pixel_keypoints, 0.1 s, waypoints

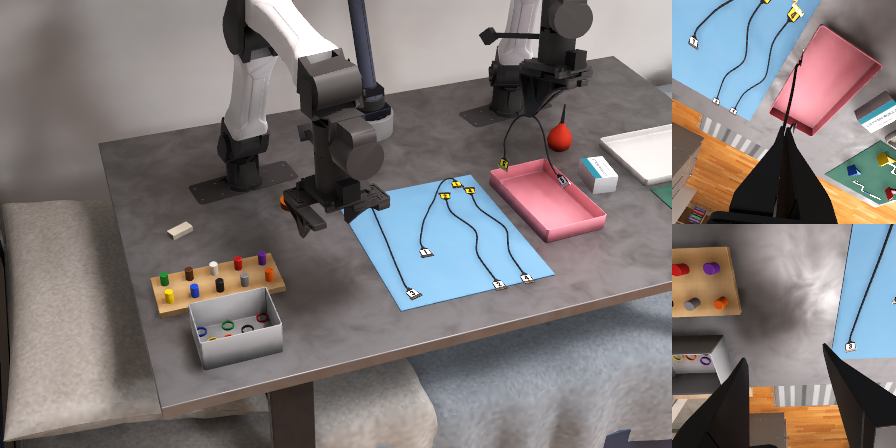R -18 -1 1358, 4 84 53, 88 -28 38, 75. L 325 -191 1491, 0 93 38, 79 -23 57, 3. Camera 919, -1 -81 -59

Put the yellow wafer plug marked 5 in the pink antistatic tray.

L722221501722328498714330502
